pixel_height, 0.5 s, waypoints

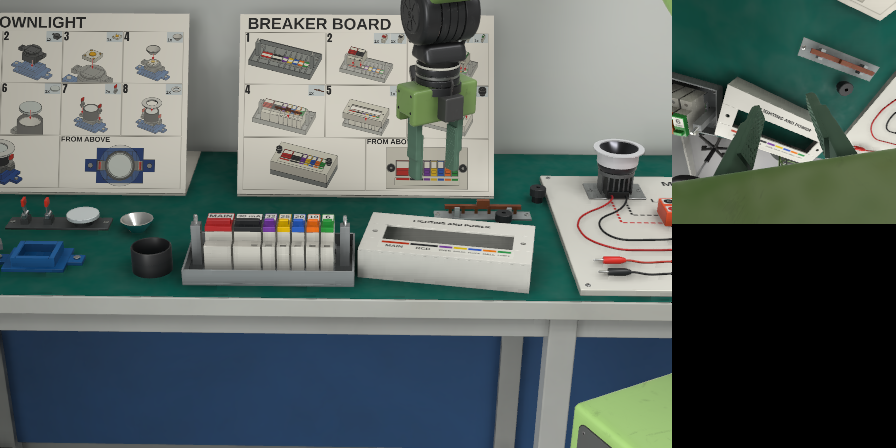R 145 645 1538, 0 100 0, 86 0 52, 55. Base. Camera 744, 0 43 90, 100 0 0

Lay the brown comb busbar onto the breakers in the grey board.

R482178062500561500500 B500500500
